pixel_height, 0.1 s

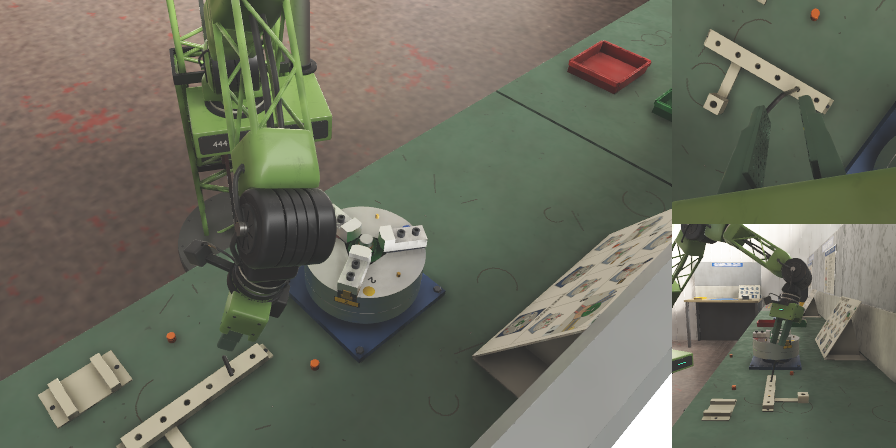R -131 695 459, -36 93 4, 8 -1 100, 30. Base. Camera 838, 2 72 70, 100 -2 0

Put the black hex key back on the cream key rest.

R232341118509462515500 B500500500
